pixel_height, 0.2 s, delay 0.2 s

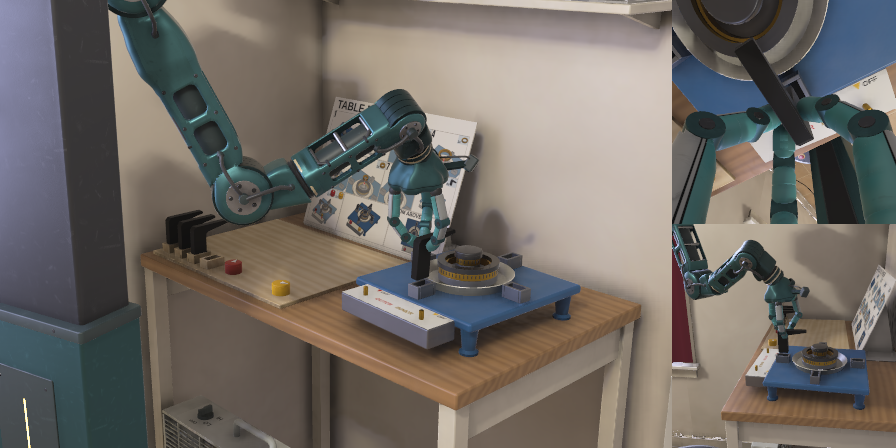R 144 487 1498, 10 99 7, -35 10 -93, 11, tips 0 -10 150, 18 10 154, -9 5 150. Base. Camera 646, 0 29 96, 100 0 0

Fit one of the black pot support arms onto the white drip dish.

R421242150490501497489t500505498i484491492m506496496 B500500500
